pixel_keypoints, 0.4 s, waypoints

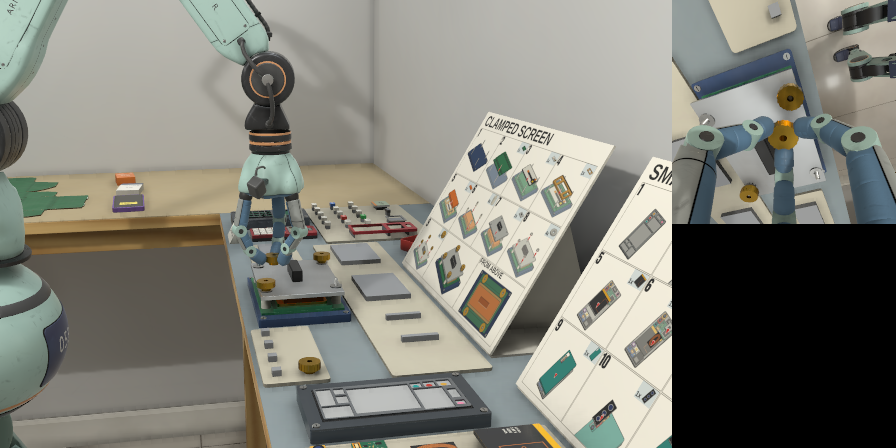R -91 43 1187, 1 97 23, -79 -14 60, 20, tips 0 -18 146, 15 9 145, -15 9 146. Base. Camera 410, -1 -97 -24

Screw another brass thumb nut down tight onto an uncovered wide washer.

R421401569431515578415516557t500512495i487491492m515491492 B500500500
